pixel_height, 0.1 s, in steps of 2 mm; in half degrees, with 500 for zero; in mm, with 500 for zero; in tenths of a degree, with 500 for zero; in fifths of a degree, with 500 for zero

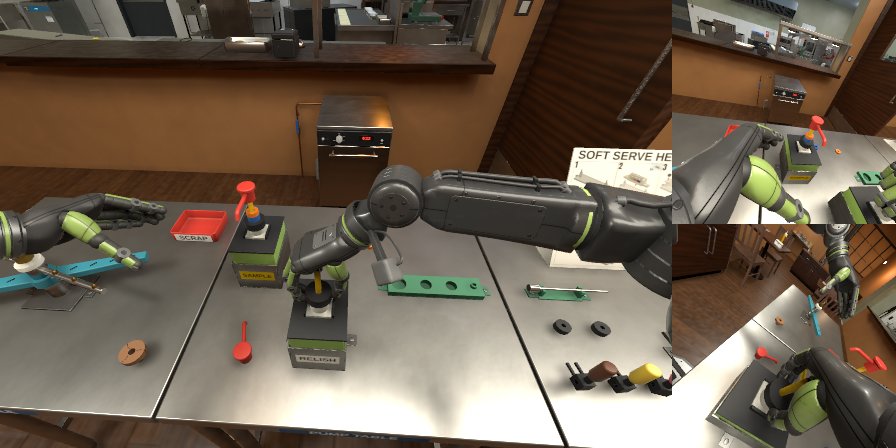R -31 410 274, -2 100 0, -100 -2 2, 40, tips 15 17 125, 24 72 125, 6 72 125, -10 41 66, -21 39 59. L -303 321 320, 76 64 11, 15 0 -99, 96, tips 15 12 123, 21 -106 124, 4 -106 125, -13 -107 122, -28 -104 102. Base. Head 11 43. Camera 1436, 0 68 73, 100 0 0

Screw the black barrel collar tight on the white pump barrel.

R317291513500500500483t501520496i499493498m500493497r500500497l501500497 L146234558 B500500500
